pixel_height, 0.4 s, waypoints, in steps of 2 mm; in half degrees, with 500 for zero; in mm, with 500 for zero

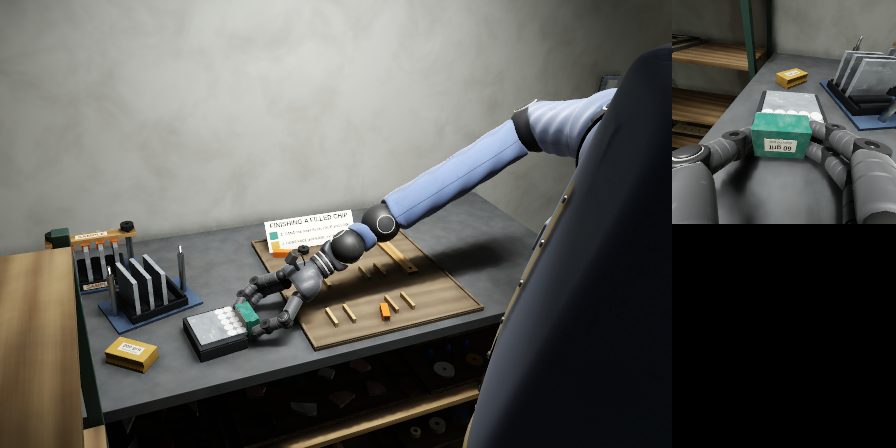R -143 762 1003, -78 46 -43, -49 -2 87, 62, tips 0 -47 176, 15 38 177, -15 37 177. Camera 1654, 3 46 89, 100 -5 0

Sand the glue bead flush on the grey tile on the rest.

R249315446500500500485t500521497i500483497m500486497
